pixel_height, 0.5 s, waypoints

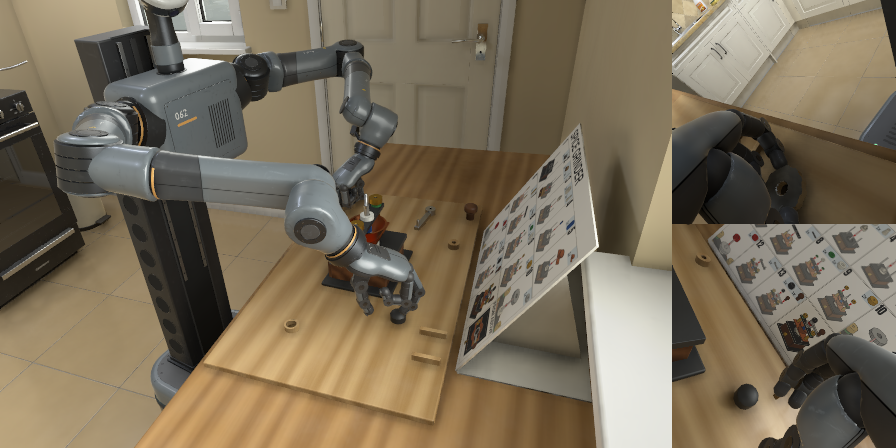R 45 533 618, 0 100 0, 99 0 15, 39, tips 17 19 123, 26 75 124, 6 74 124, -13 40 66. L -16 599 1066, 0 100 2, 78 -1 63, 20, tips 17 -21 107, 26 -70 108, 6 -44 70, -13 -40 62. Base. Camera 610, -3 52 85, 100 7 0

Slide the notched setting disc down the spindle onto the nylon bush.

R385304077500500500499t500500500i500500500m500500500r500500500 L344196041499500499485t502492498i499508498m500500495r500499496 B500500499
